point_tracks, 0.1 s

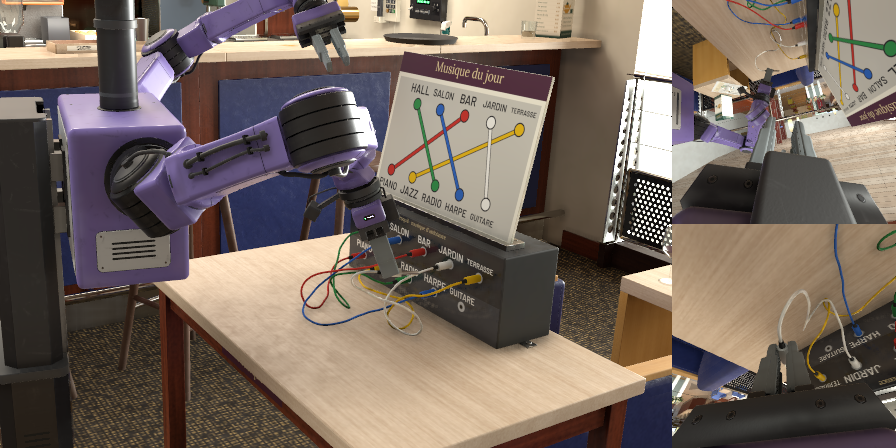R 87 72 1412, 34 89 29, -4 -29 96, 13. L 1 -315 1624, 35 81 -47, 93 -35 10, 24. Base. Camera 644, 3 -95 -30
0: (363.5, 201.0, 1.378)
1: (388.4, 269.3, 1.396)
2: (386.6, 262.7, 1.428)
10: (314.1, 15.2, 1.681)
11: (346.1, 54.9, 1.627)
12: (324.6, 62.5, 1.622)
base: (0.000, 0.000, 0.000)

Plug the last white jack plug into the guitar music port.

0: (401.6, 210.0, 1.421)
1: (423.5, 270.8, 1.464)
2: (417.6, 267.0, 1.482)
10: (314.4, 15.3, 1.681)
11: (346.4, 55.0, 1.627)
12: (324.9, 62.6, 1.622)
